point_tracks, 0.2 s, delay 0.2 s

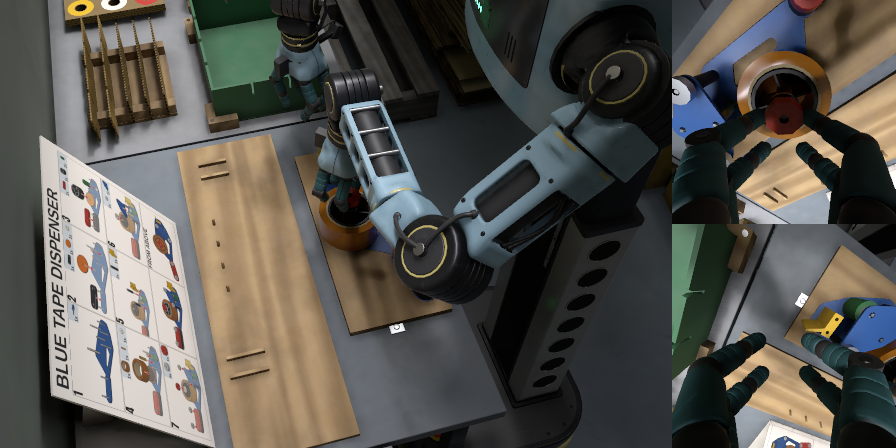R -57 -213 1339, 1 61 80, 71 56 -43, 32, tips 19 -24 131, 19 24 131, -19 23 131, -19 -23 131. L 6 -55 1256, -7 58 81, -42 72 -55, 30, tips 19 23 131, 19 -23 131, -19 -21 131, -19 20 131. Base. Camera 1063, -1 -61 -79
0: (299.4, 47.0, 1.244)
1: (292.3, 93.9, 1.351)
2: (312.6, 108.4, 1.328)
3: (0.019, -0.024, 0.131)
4: (0.019, 0.024, 0.131)
5: (-0.019, 0.023, 0.131)
6: (-0.019, -0.023, 0.131)
10: (345.0, 140.9, 1.158)
11: (332.4, 200.5, 1.242)
12: (345.1, 179.2, 1.269)
13: (0.019, 0.023, 0.131)
14: (0.019, -0.023, 0.131)
15: (-0.019, -0.021, 0.131)
16: (-0.019, 0.020, 0.131)
base: (0.000, 0.000, 0.000)

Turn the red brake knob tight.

0: (299.4, 46.8, 1.244)
1: (292.3, 93.8, 1.351)
2: (312.5, 108.2, 1.329)
4: (0.019, 0.023, 0.131)
5: (-0.019, 0.023, 0.130)
10: (348.8, 139.0, 1.162)
11: (336.9, 186.7, 1.261)
12: (356.1, 183.4, 1.265)
13: (0.019, 0.004, 0.125)
14: (0.019, 0.003, 0.121)
15: (-0.019, 0.002, 0.122)
16: (-0.019, -0.002, 0.122)
